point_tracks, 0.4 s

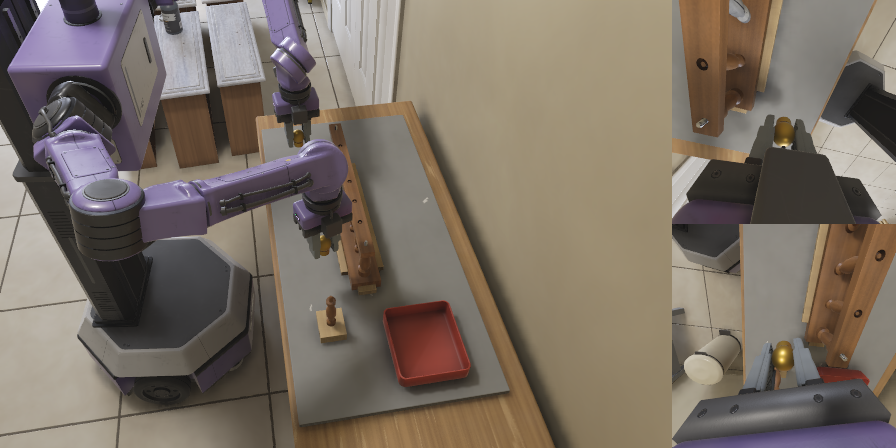R -23 42 1101, 0 65 76, 89 -34 30, 28. L -87 -198 1349, 0 66 75, -97 19 -16, 28. Base. Camera 988, 0 -66 -75
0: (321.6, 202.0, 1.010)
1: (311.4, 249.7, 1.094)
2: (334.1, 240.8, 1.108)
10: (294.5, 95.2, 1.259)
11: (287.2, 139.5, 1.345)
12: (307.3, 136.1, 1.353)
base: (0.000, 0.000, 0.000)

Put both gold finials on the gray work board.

0: (315.5, 235.1, 1.076)
1: (312.1, 274.3, 1.165)
2: (322.0, 272.8, 1.167)
10: (293.4, 119.8, 1.308)
11: (291.9, 159.9, 1.397)
12: (300.2, 158.9, 1.399)
